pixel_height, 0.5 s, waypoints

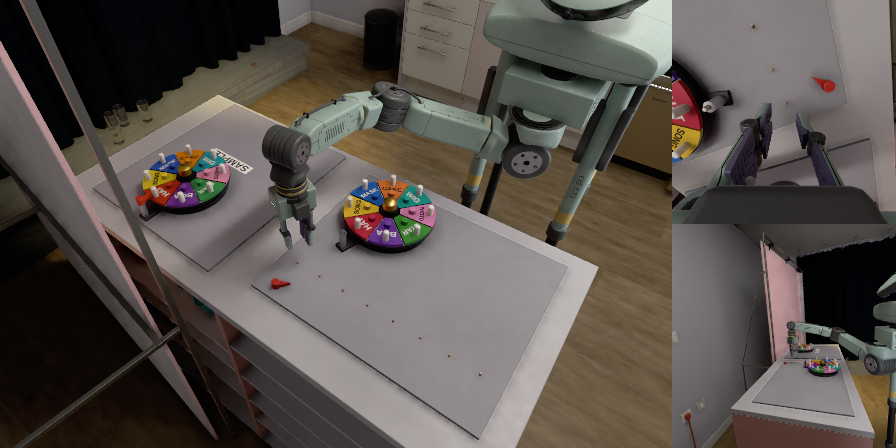R -93 753 681, 1 100 0, -87 1 -49, 31. Base. Camera 855, -1 72 69, 100 1 0

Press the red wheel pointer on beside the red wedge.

R277258089499401501500 B500500500
